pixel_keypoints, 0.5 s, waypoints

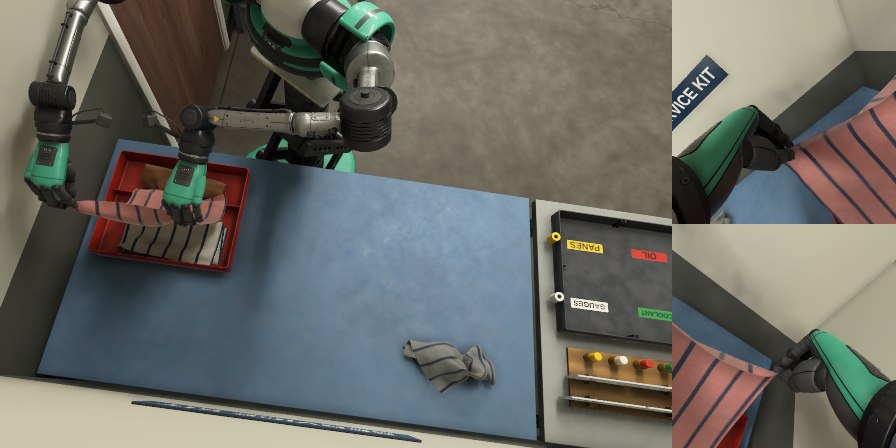R -571 -48 978, -11 62 78, -9 78 -62, 0, tips 14 47 123, 23 51 126, 4 50 125, -13 47 122, -27 49 109. L -334 -16 982, -15 61 78, 22 -75 63, 0, tips 16 -38 126, 20 -52 126, 4 -51 127, -12 -47 122, -27 -49 109. Base. Camera 2083, 7 -36 -93

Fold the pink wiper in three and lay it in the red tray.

R215409500237463500233473500t503517493i497487495m501494497r500500500l500500500 L338435500t502475489i499514494m501509495r500500500l500500500 B500500500
